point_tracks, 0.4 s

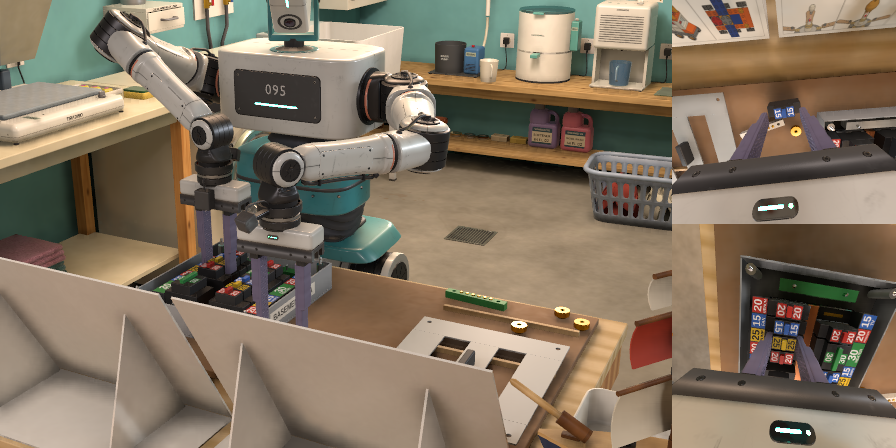R -222 76 1776, 1 94 34, 89 15 -43, 41. L -86 155 1486, 0 94 34, -92 -13 38, 58. Base. Camera 749, -1 -94 -34
0: (215.0, 203.3, 1.736)
1: (204.8, 260.5, 1.790)
2: (231.7, 265.9, 1.763)
10: (279.5, 250.4, 1.446)
11: (259.3, 316.5, 1.501)
12: (303.4, 325.0, 1.471)
base: (0.000, 0.000, 0.000)

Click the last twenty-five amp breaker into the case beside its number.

0: (215.7, 213.3, 1.742)
1: (207.5, 270.3, 1.794)
2: (230.0, 275.0, 1.772)
10: (279.5, 251.1, 1.446)
11: (259.3, 317.0, 1.501)
12: (303.4, 325.6, 1.472)
